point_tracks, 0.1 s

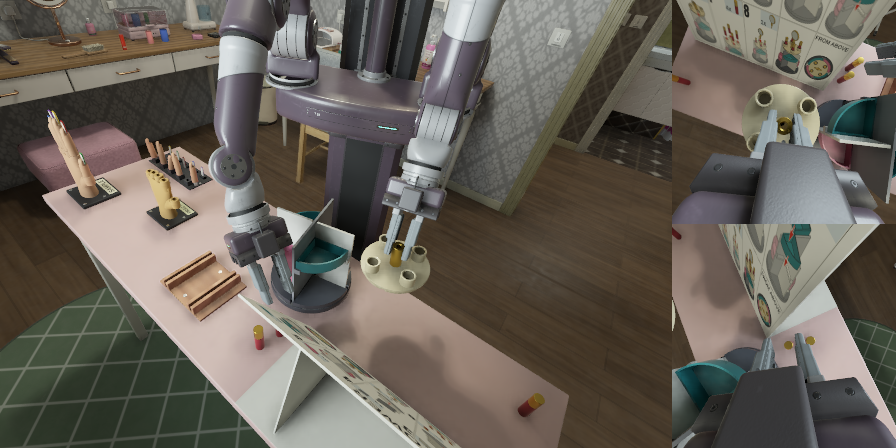R -103 116 576, 27 92 28, -80 37 -47, 31. L 111 46 590, -25 94 23, -89 -31 32, 21. Base. Camera 618, 9 -75 -66
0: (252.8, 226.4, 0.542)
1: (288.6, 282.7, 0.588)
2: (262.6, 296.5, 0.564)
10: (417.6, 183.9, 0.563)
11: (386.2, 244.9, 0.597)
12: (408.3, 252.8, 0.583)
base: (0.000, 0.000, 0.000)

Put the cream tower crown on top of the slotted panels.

0: (253.3, 236.8, 0.561)
1: (287.8, 290.9, 0.607)
2: (263.3, 305.0, 0.580)
10: (407.5, 157.4, 0.547)
11: (378.4, 222.2, 0.579)
12: (389.1, 226.3, 0.573)
